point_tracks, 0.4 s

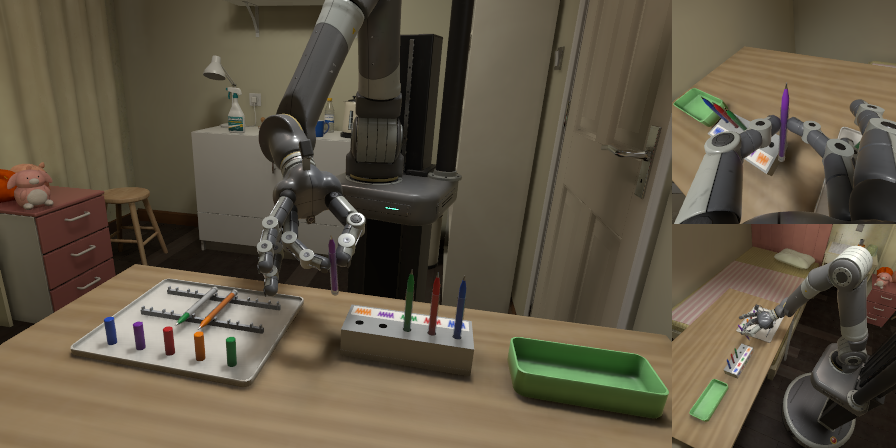R -8 47 649, 29 74 -61, -96 23 -18, 6, tips 0 -16 175, 30 95 176, 0 14 177, -30 95 176. Camera 406, 2 -95 -32
0: (308.4, 197.6, 0.723)
1: (338.4, 253.3, 0.652)
2: (321.1, 257.8, 0.647)
3: (0.000, -0.016, 0.175)
4: (0.030, 0.095, 0.176)
5: (0.000, 0.014, 0.177)
6: (-0.030, 0.095, 0.176)

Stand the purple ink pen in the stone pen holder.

0: (329.1, 207.5, 0.753)
1: (364.6, 247.6, 0.666)
2: (352.3, 250.4, 0.659)
3: (0.000, -0.007, 0.172)
4: (0.030, 0.094, 0.176)
5: (0.000, -0.001, 0.171)
